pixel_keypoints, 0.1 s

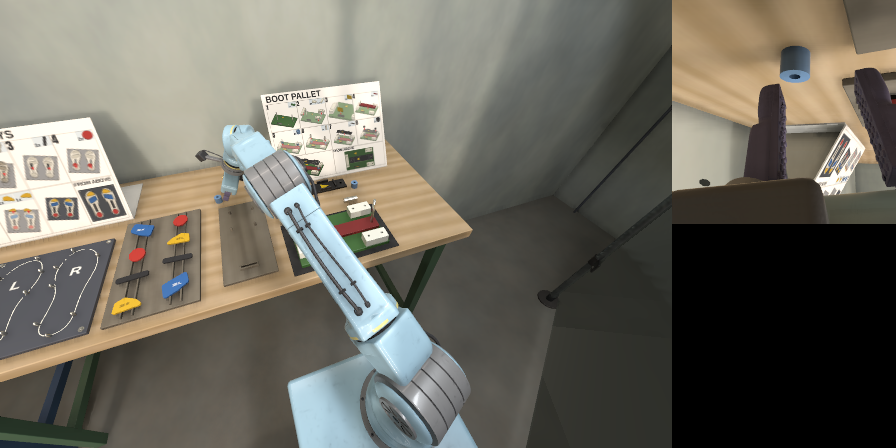R -349 -119 839, -47 54 70, 10 82 -57, 38. Camera 1448, 0 -69 -73

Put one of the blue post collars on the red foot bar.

R393403517388432517381450511
